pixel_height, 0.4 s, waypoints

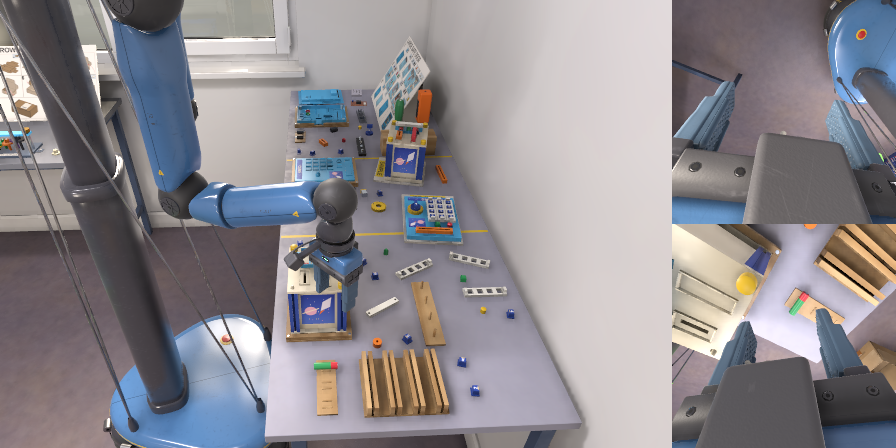R -2 679 674, 0 100 1, 71 1 -71, 62. L -501 653 1473, 0 100 0, 30 0 -95, 94. Base. Camera 846, 0 60 80, 100 0 0

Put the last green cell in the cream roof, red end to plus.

R326337088499423499500 L181111193
